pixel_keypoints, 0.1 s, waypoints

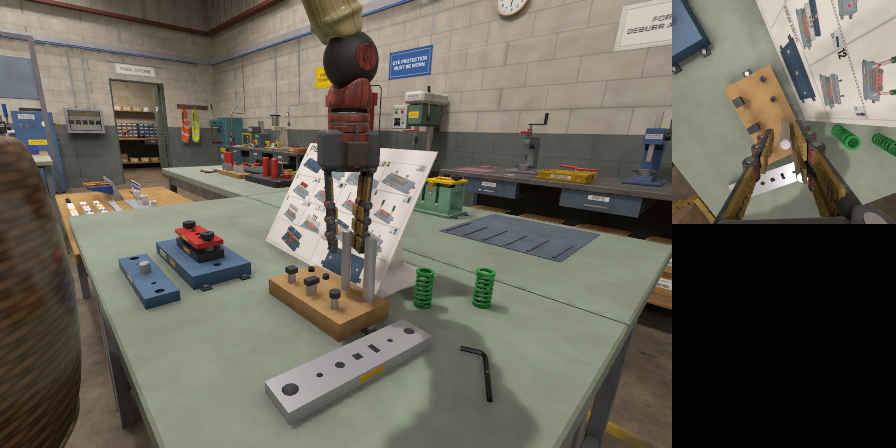R 17 26 574, -2 96 27, 95 -6 29, 31. Base. Camera 1178, 2 -96 -26

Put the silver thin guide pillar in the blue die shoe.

R511414499501521506517520494 B500500500
